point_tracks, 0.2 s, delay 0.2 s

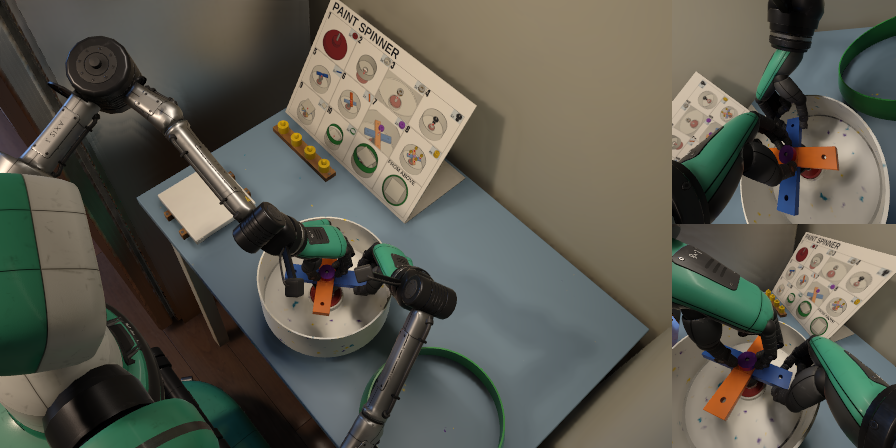R 43 100 1094, -47 43 77, 8 -85 53, 14, tips 15 26 124, 15 65 125, 7 45 63, -10 43 56, -22 42 50. L -16 86 1076, -2 52 86, -93 31 -21, 24, tips 15 -27 125, 23 -65 125, 6 -67 125, -10 -40 66, -22 -39 60. Base. Camera 1096, 1 -53 -85
0: (394.7, 252.0, 1.002)
1: (358.1, 286.2, 1.085)
2: (359.2, 269.8, 1.103)
3: (0.015, 0.026, 0.124)
4: (0.015, 0.065, 0.125)
5: (0.007, 0.045, 0.063)
6: (-0.010, 0.043, 0.056)
7: (-0.022, 0.042, 0.050)
10: (326.4, 237.6, 0.973)
11: (314.5, 274.8, 1.071)
12: (337.2, 266.8, 1.081)
13: (0.015, -0.027, 0.125)
14: (0.023, -0.065, 0.125)
15: (0.006, -0.067, 0.125)
16: (-0.010, -0.040, 0.066)
17: (-0.022, -0.039, 0.060)
base: (0.000, 0.000, 0.000)

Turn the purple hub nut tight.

0: (394.2, 252.5, 1.005)
1: (358.0, 283.6, 1.091)
2: (358.7, 273.6, 1.102)
3: (0.016, 0.046, 0.118)
4: (0.018, 0.046, 0.119)
10: (325.1, 237.2, 0.974)
11: (318.3, 268.1, 1.078)
12: (331.9, 272.6, 1.074)
13: (0.018, -0.056, 0.113)
14: (0.022, -0.053, 0.121)
15: (0.005, -0.053, 0.120)
16: (-0.010, -0.040, 0.063)
17: (-0.021, -0.040, 0.058)
